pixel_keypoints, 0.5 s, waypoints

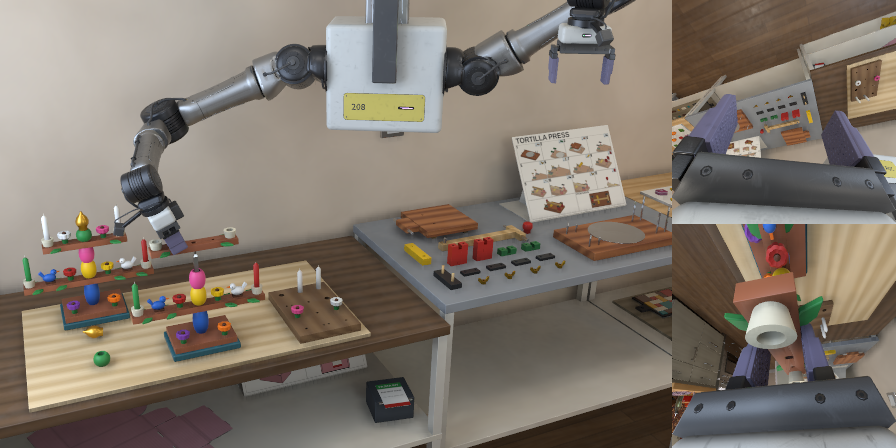R -381 46 1800, 35 80 49, -39 -36 85, 36. L 500 -304 1551, 0 92 39, -99 -4 10, 94. Base. Camera 1037, 0 -92 -39

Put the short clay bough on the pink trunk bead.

R319491509344556511340544506 L747190500 B500500500
